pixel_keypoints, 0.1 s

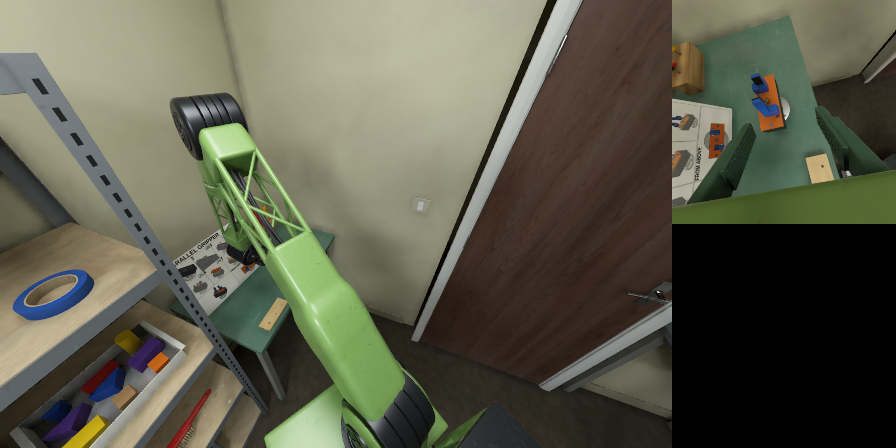R -283 159 1056, 24 25 94, 93 23 -30, 80. Base. Camera 1002, 0 -79 -61

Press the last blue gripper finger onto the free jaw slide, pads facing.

done
